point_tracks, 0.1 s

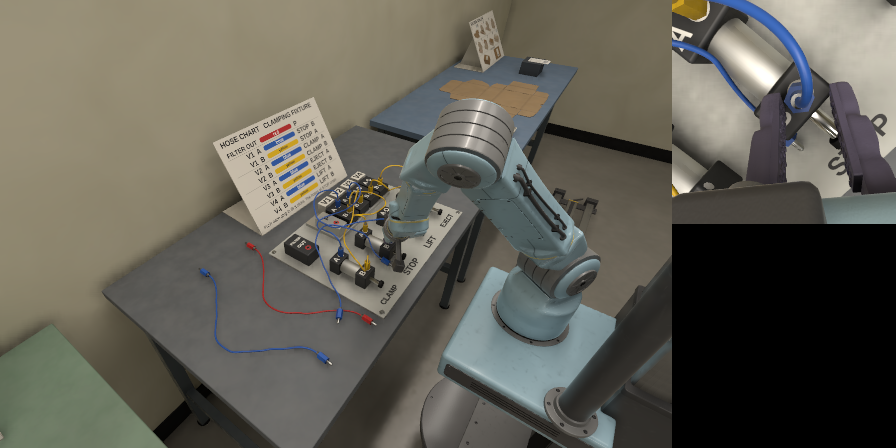R 142 42 996, -10 32 94, 97 -18 16, 26. Base. Camera 747, -1 -76 -64
0: (399.1, 224.6, 0.883)
1: (379.2, 240.2, 0.992)
2: (395.5, 237.1, 0.999)
base: (0.000, 0.000, 0.000)

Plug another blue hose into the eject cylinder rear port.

0: (399.5, 223.5, 0.876)
1: (379.5, 239.3, 0.986)
2: (395.9, 236.2, 0.993)
